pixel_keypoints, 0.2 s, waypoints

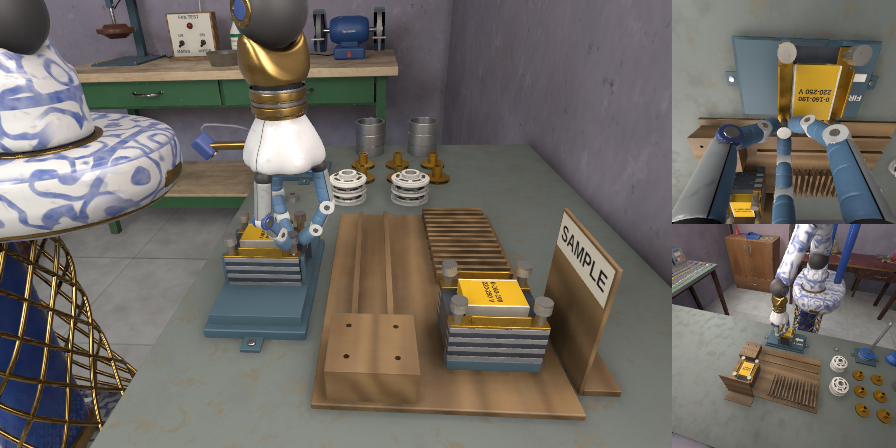R -54 12 540, 4 88 47, 54 -42 73, 12, tips 0 -14 147, 13 7 146, -12 7 146. Base. Camera 355, -3 -88 -47

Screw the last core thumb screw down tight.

R447372500447513522464512479t500504498i496498498m504497498 B500500500
